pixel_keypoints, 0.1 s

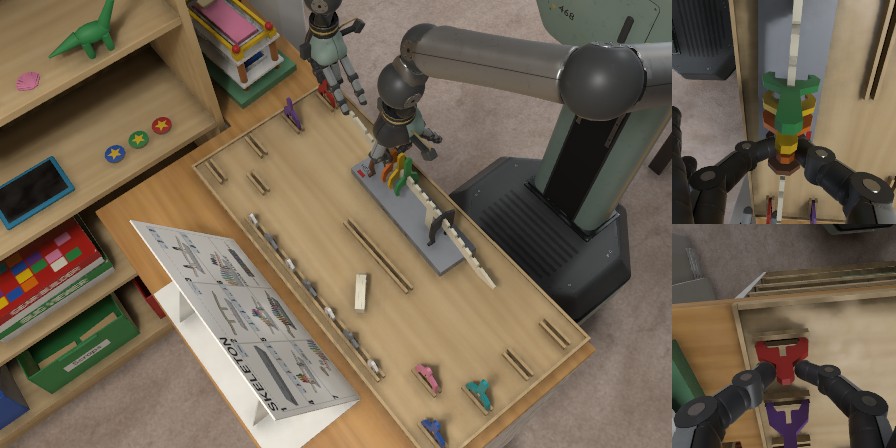R -23 -311 1502, 1 54 84, 60 67 -43, 14, tips 0 -16 145, 23 102 129, 0 16 146, -23 103 129. L 113 -136 1324, 4 38 93, -82 54 -19, 8, tips 0 15 144, 23 -86 142, 0 -11 146, -23 -81 144. Base. Camera 1258, -5 -47 -88

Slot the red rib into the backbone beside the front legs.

R487224500485282499492291501t500505500i500500500m500496500r500500500 L560345500554397500561390499t500488495i500500500m500519491r500500500 B500500500
